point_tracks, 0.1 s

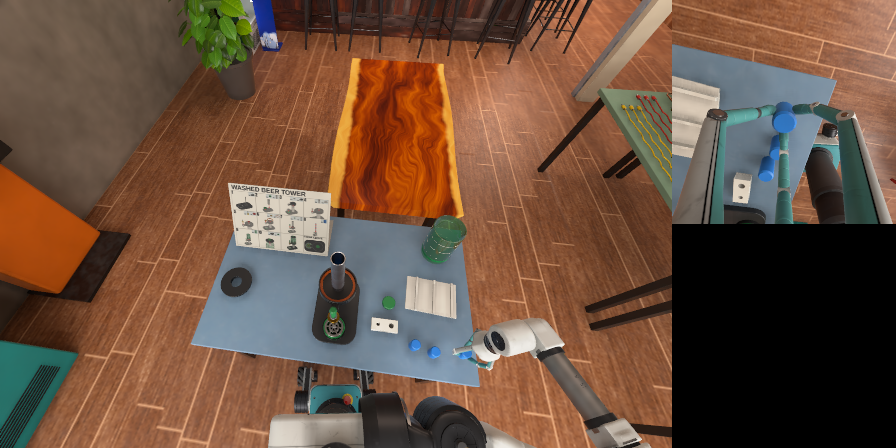R 448 445 951, 0 53 85, -44 76 -48, 30, tips 0 -20 199, 18 11 199, -20 11 199. Base. Camera 1114, -1 -53 -85
0: (479.9, 346.6, 0.849)
1: (465.9, 344.8, 0.963)
2: (462.8, 358.9, 0.939)
3: (0.000, -0.020, 0.199)
4: (0.018, 0.011, 0.199)
5: (-0.020, 0.011, 0.199)
base: (0.000, 0.000, 0.000)

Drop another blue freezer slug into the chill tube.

0: (474.1, 340.1, 0.829)
1: (460.1, 341.2, 0.939)
2: (457.8, 351.2, 0.923)
3: (0.000, -0.006, 0.194)
4: (-0.002, -0.001, 0.191)
5: (0.000, 0.000, 0.192)
